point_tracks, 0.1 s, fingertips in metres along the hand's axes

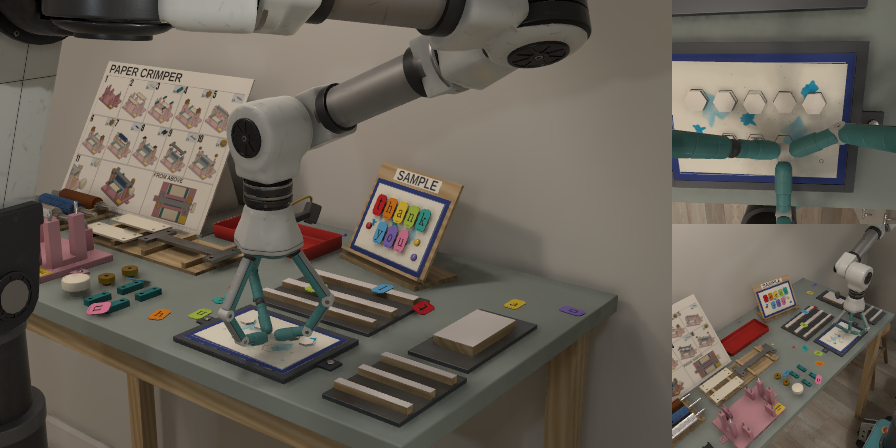R -85 165 1191, -2 94 34, 35 32 -88, 10, tips 0 -10 166, 11 6 167, -11 6 167. Base. Camera 510, 0 -96 -29
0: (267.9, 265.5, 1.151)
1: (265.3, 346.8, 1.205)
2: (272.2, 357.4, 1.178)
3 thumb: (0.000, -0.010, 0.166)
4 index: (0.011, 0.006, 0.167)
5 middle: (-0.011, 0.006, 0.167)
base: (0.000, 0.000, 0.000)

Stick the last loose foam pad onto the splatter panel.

0: (268.3, 273.0, 1.154)
1: (267.0, 355.6, 1.203)
2: (271.5, 362.6, 1.186)
3 thumb: (0.000, -0.003, 0.162)
4 index: (0.002, 0.001, 0.162)
5 middle: (-0.002, 0.000, 0.161)
